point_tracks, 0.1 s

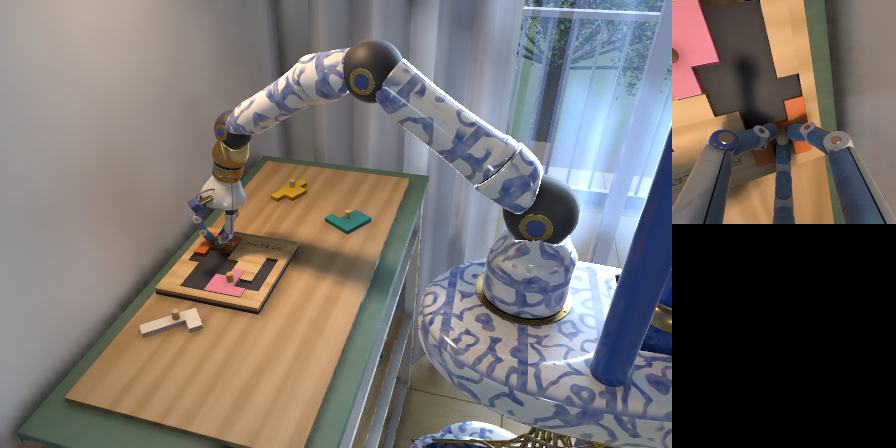R -252 28 1190, -23 83 51, -51 -55 66, 13, tips 0 -16 145, 12 6 145, -12 7 145. Base. Camera 729, -2 -83 -56
0: (223.9, 187.6, 1.129)
1: (219.4, 240.5, 1.179)
2: (213.7, 231.8, 1.201)
3: (0.000, -0.016, 0.145)
4: (0.012, 0.006, 0.145)
5: (-0.012, 0.007, 0.145)
base: (0.000, 0.000, 0.000)

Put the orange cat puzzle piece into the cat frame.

0: (223.2, 183.4, 1.124)
1: (219.2, 237.5, 1.172)
2: (212.6, 227.5, 1.198)
3: (0.000, -0.019, 0.145)
4: (0.015, 0.008, 0.145)
5: (-0.015, 0.009, 0.145)
